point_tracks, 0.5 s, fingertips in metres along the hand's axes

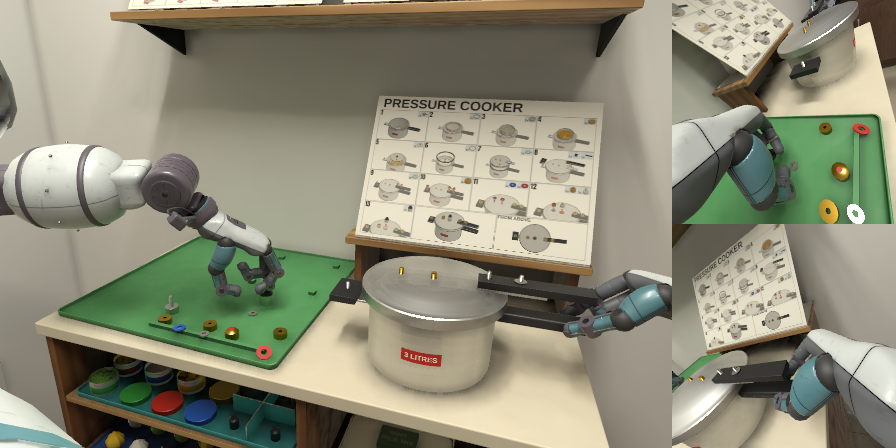R 353 143 671, -79 44 43, 33 -29 90, 10, tips 22 37 153, 23 81 154, 9 55 78. L -169 134 871, -1 95 33, -94 10 -33, 11, tips 24 -36 133, 26 -81 135, 8 -54 93. Base. Camera 455, 1 -95 -32
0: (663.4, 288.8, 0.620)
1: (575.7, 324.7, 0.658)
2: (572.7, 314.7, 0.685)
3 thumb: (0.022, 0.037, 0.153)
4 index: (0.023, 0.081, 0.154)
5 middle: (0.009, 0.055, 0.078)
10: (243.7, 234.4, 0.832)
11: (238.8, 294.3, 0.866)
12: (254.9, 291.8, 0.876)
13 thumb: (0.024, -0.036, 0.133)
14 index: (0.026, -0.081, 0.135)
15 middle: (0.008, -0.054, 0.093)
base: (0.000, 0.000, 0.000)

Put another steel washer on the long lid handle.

0: (663.4, 288.9, 0.619)
1: (575.2, 323.0, 0.662)
2: (573.2, 316.4, 0.680)
3 thumb: (0.025, 0.067, 0.142)
4 index: (0.028, 0.052, 0.143)
10: (243.9, 243.7, 0.837)
11: (238.9, 302.9, 0.871)
12: (254.8, 300.4, 0.881)
